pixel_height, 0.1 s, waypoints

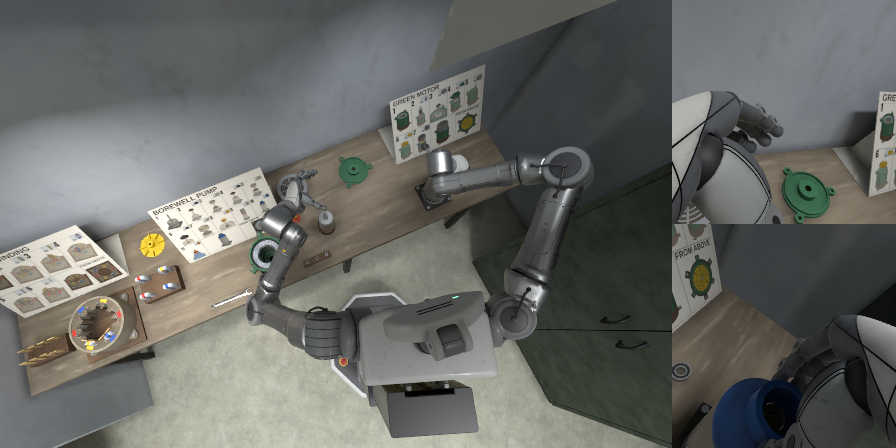R 403 1215 550, -1 100 1, 92 0 40, 47, tips 13 16 134, 27 79 135, 7 81 135, -11 46 60. L -70 1147 456, 73 64 24, 32 -1 -95, 104, tips 8 15 130, 25 -117 132, 7 -117 133, -12 -118 128. Base. Camera 1436, -1 96 28, 100 1 0

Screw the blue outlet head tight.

R447172221499518499485t501522496i497487498m500485495r500499501 L318189291500500500499t500500499i500500500r500501500 B500500500
